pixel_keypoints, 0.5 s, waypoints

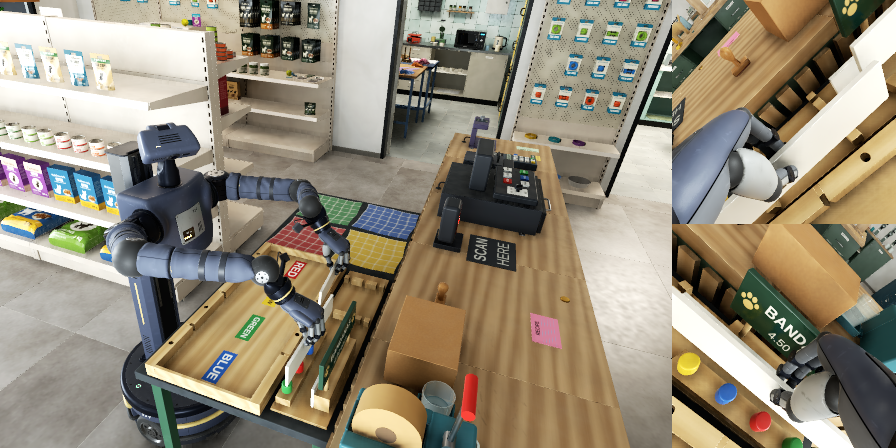R -71 284 1109, -3 87 50, 98 12 -14, 1, tips 16 39 124, 22 57 126, 4 55 125, -13 52 121, -27 51 109. L -4 149 1400, -3 88 47, -87 -25 42, 1, tips 16 -39 123, 20 -56 126, 4 -54 125, -13 -50 121, -27 -50 108. Base. Camera 929, 5 -87 -49

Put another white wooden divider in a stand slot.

R457604503456657503461657507t502537480i497475487m501490495r501497498l500500500 L489513514488561507491563508t500466481i499527486m500508496r501505497 B500500500
